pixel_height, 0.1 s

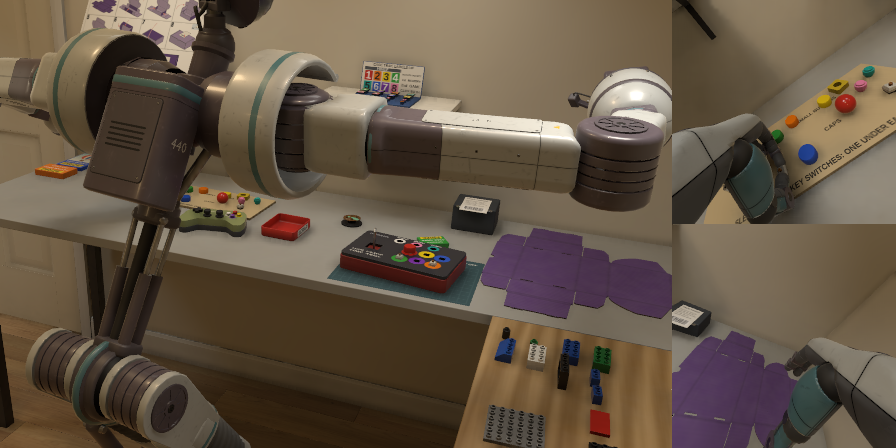R 629 447 1473, -1 100 0, 61 0 79, 119, tips 21 -14 152, 30 130 154, 6 130 155. L -467 721 2011, 0 100 0, -40 0 -92, 1, tips 24 -41 133, 27 -71 135, 9 -54 87. Base. Camera 729, 2 36 93, 100 -5 0

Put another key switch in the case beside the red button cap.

R612182282t500500500 L169192024500500500499t502491497i502509497m500500496
